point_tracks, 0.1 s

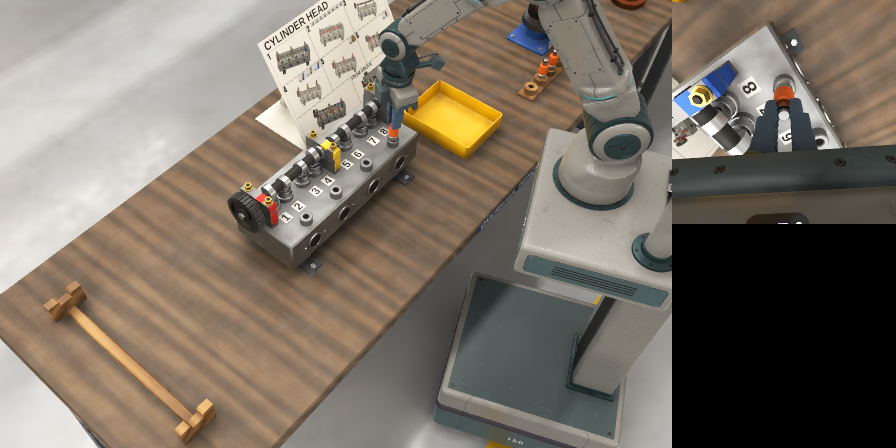R 129 -229 1583, 0 61 79, 38 73 -57, 11. Base. Camera 1312, 0 -61 -80
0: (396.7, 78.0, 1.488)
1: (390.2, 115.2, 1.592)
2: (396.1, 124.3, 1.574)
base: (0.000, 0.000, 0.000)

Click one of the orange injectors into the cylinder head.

0: (396.4, 82.8, 1.498)
1: (390.7, 120.1, 1.601)
2: (395.7, 127.8, 1.586)
